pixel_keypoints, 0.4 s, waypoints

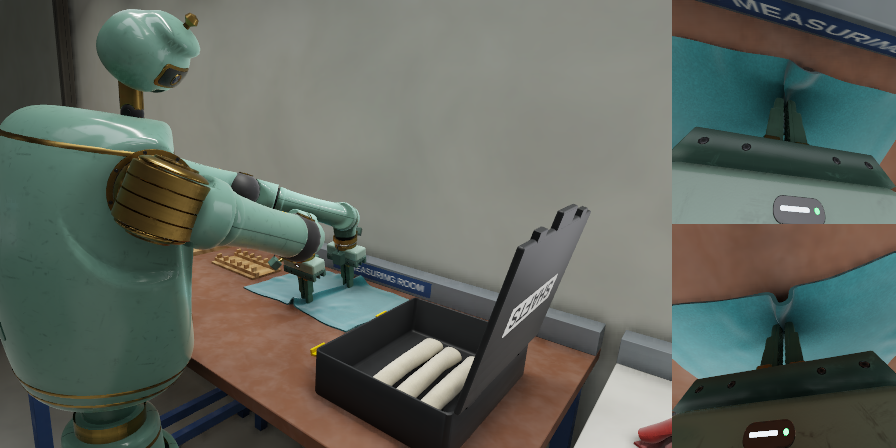R -78 198 1239, 6 93 37, -76 -20 62, 5. L 36 174 1361, 7 93 37, 76 20 -62, 4. Base. Camera 509, 4 -97 -24

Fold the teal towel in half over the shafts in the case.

R466541497475604494466599498 L509525498512580500509578496
